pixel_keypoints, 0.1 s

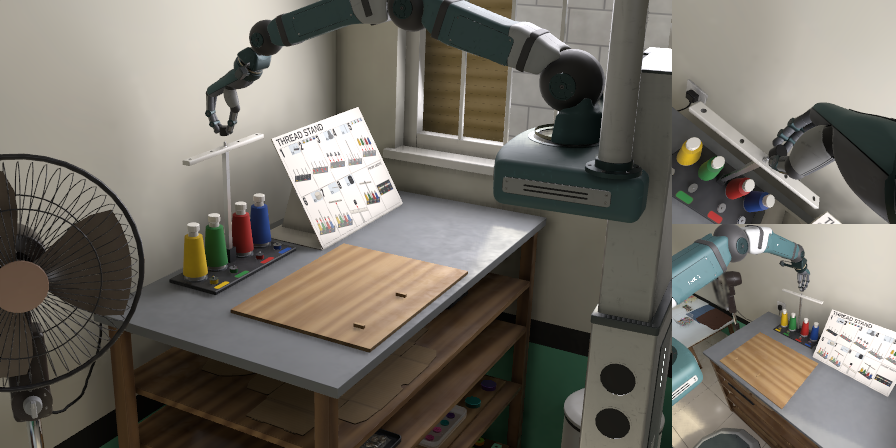R -253 -219 2102, 0 94 34, -86 -17 48, 14, tips 15 32 124, 24 60 126, 6 62 125. Base. Camera 846, 0 -94 -34

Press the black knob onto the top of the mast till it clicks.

R386276500392355502384354498t501514496i498493497m500493497 B500500500
